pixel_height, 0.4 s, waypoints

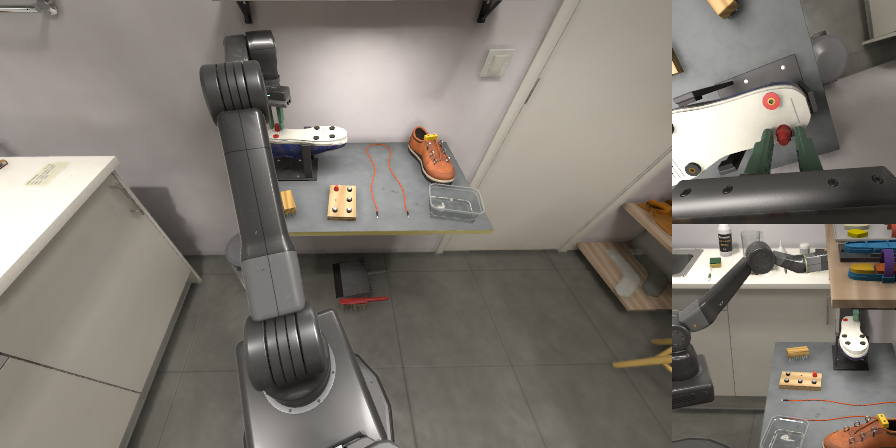R -201 437 830, 0 100 -1, -97 0 24, 25. Camera 608, 0 75 66, 100 0 0

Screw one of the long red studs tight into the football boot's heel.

R276124171500501500475
